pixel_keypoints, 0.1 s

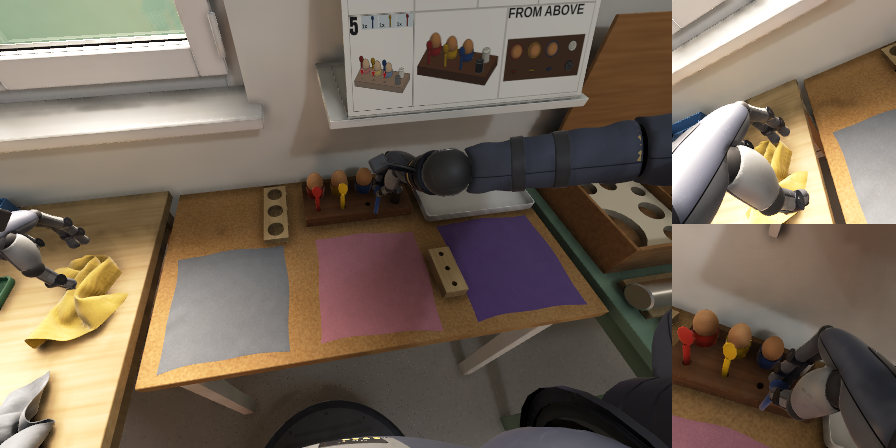R 99 -80 663, -27 47 84, -3 -87 48, 1, tips 15 36 125, 24 53 126, 7 53 126, -10 43 55, -22 42 51. L -411 56 458, 16 56 81, 34 74 -58, 65, tips 15 -7 124, 24 -87 125, 6 -87 125, -10 -40 66, -21 -39 59. Base. Head -10 52. Camera 608, 0 -62 -79

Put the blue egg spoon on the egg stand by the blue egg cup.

R562383520538441518537434513t501512497i498493498m499494497r500500500l500500500 L151485500230589497241520503t500501500i500500500m500500500r500500500l500500500
